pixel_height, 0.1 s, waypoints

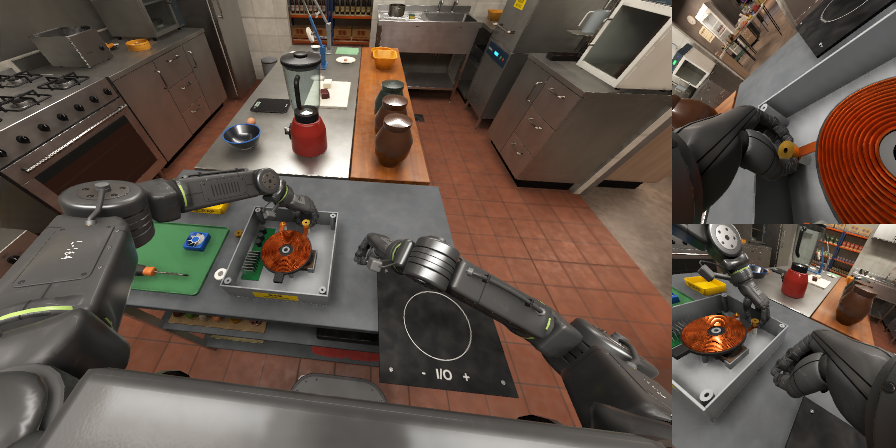R 58 472 265, -44 90 -2, -6 -1 100, 0, tips 13 36 102, 20 42 105, 4 41 105, -8 35 51, -18 34 46. L -96 564 450, -2 100 0, -98 -2 -19, 18, tips 13 -24 104, 20 -55 105, 6 -54 105, -8 -33 51, -17 -33 46. Base. Head 6 52. Camera 624, 0 78 62, 100 0 0

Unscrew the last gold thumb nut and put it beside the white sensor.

R359259152t501501499i500498499m500500499r500500500l501499500 L305222061500453499485t502481494i498510497m499509497r500500498l500500499 B500500500
